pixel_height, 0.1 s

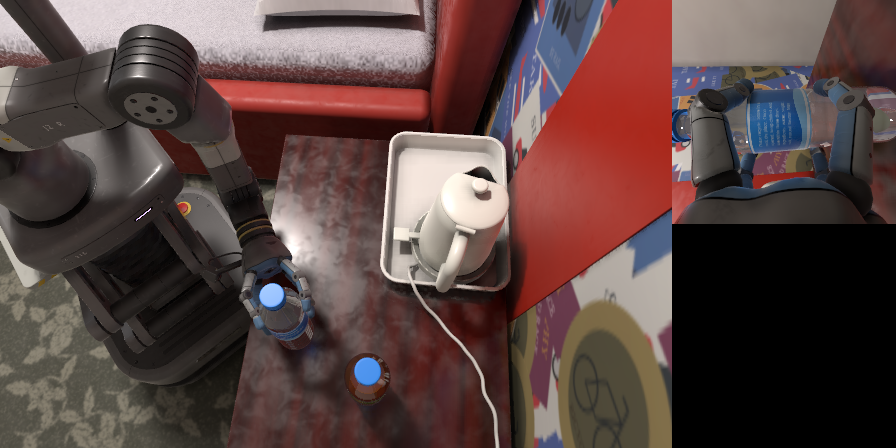R -117 683 154, 38 8 -92, 63 71 32, 84, tips 0 -50 124, 49 0 124, 0 48 124, -47 0 124. Camera 810, -5 91 41, 100 6 0

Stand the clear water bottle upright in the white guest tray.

R285305161500500500485t500526495i458500488m500458488r539500488
